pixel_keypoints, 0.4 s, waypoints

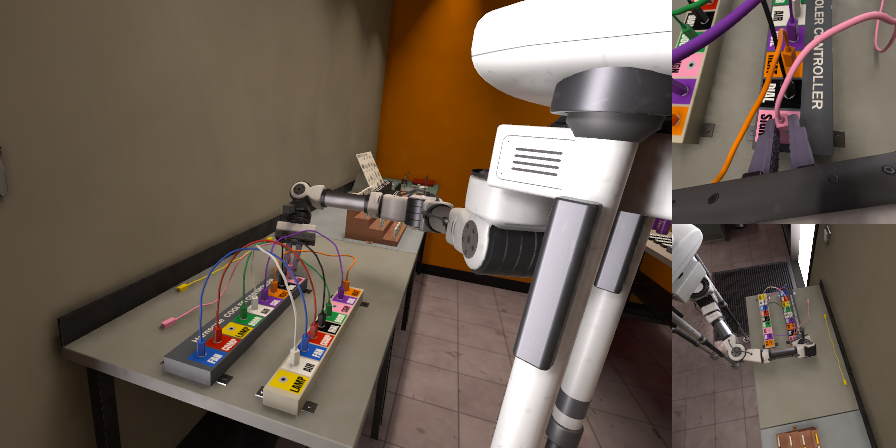R -124 115 970, -11 90 -42, -99 -11 3, 12. Base. Camera 449, 8 -96 -27

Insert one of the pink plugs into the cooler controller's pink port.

R461510504458570505449568504 B500500500
